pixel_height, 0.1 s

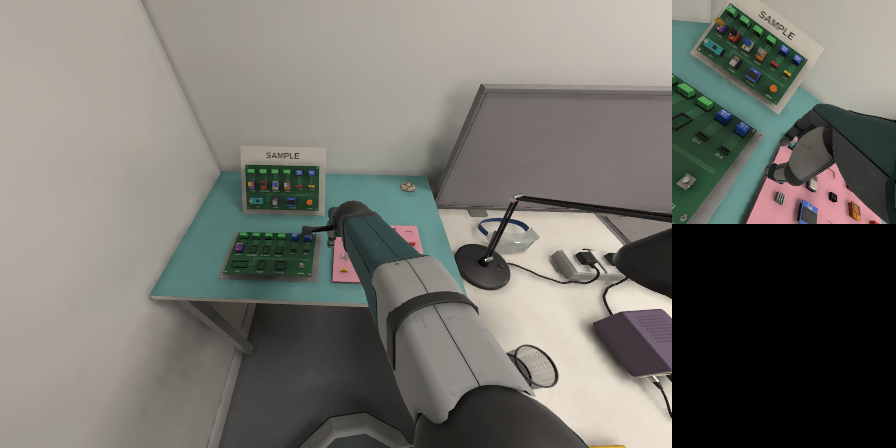R -16 537 414, -18 98 1, 4 0 100, 21, tips 16 22 124, 15 71 125, 6 43 74. Base. Head 83 49. Camera 605, 0 76 65, 100 0 0

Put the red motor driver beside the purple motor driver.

R330235068500500500499t500500500i500500500m500500500 B500500500 E501500
